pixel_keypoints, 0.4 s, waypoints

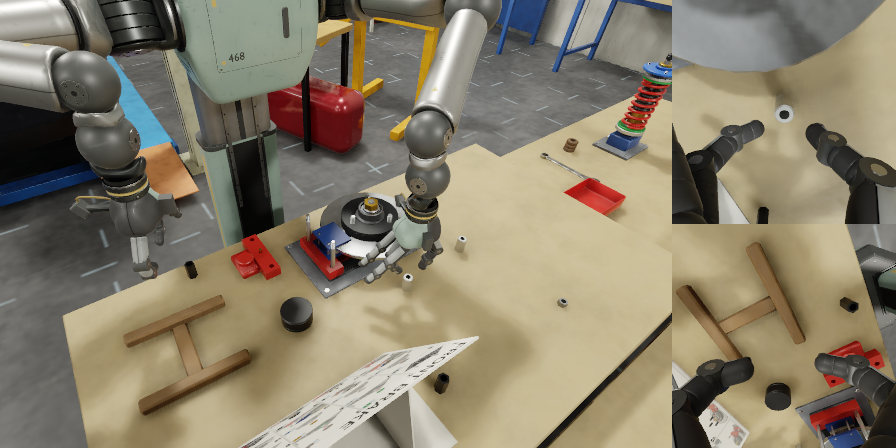R -316 58 698, -2 74 67, -15 -67 73, 47, tips 0 -33 129, 23 103 129, 0 32 130, -23 102 129. L 159 89 842, 0 74 68, 97 -15 17, 36, tips 0 29 145, 23 -99 132, 0 -25 146, -23 -100 131. Base. Camera 707, 1 -74 -67

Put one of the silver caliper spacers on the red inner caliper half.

R300469500319571497325527503t500500500i500500500m500500500r500501499 L578519530581574526560580527t500497500i500497497m500501500r500497497 B500500500
